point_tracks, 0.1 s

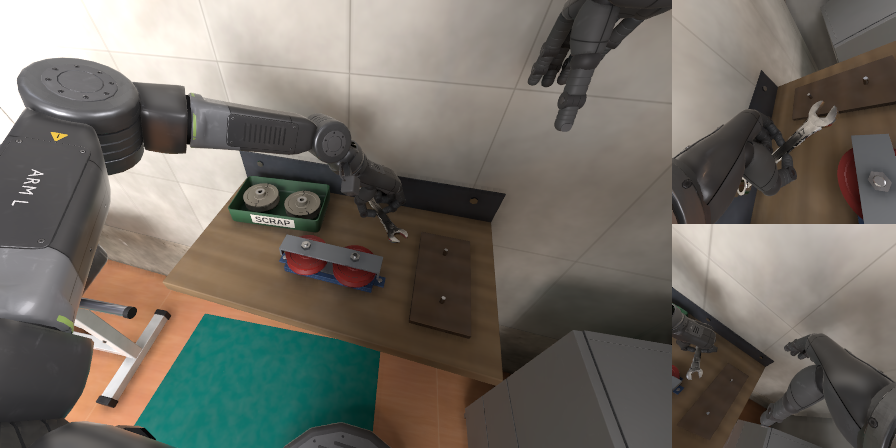R 251 -150 340, 2 68 73, 24 -71 66, 96, tips 15 -12 123, 21 106 124, 4 106 125, -13 107 122, -28 104 102. L 94 -21 634, 4 68 74, -98 18 -12, 6, tips 19 -31 107, 18 -59 107, 6 -45 63, -10 -43 56, -22 -42 51. Base. Head 14 46. Camera 1415, -2 -68 -73
0: (623.6, -46.0, 0.252)
1: (564.5, 117.9, 0.301)
2: (540.0, 74.9, 0.378)
3: (0.015, -0.012, 0.123)
4: (0.021, 0.106, 0.124)
5: (0.004, 0.106, 0.125)
6: (-0.013, 0.107, 0.122)
7: (-0.028, 0.104, 0.102)
10: (382.9, 168.5, 0.545)
11: (372.7, 214.5, 0.632)
12: (384.1, 212.4, 0.635)
13: (0.019, -0.031, 0.107)
14: (0.018, -0.059, 0.107)
15: (0.006, -0.045, 0.063)
16: (-0.010, -0.043, 0.056)
17: (-0.022, -0.042, 0.051)
base: (0.000, 0.000, 0.000)
head: (0.244, 0.802)

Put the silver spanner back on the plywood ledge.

0: (623.8, -46.1, 0.251)
1: (564.8, 117.9, 0.301)
2: (540.2, 74.9, 0.377)
10: (384.1, 167.6, 0.549)
11: (375.3, 213.8, 0.635)
12: (383.1, 210.7, 0.641)
13: (0.019, -0.036, 0.104)
14: (0.019, -0.054, 0.104)
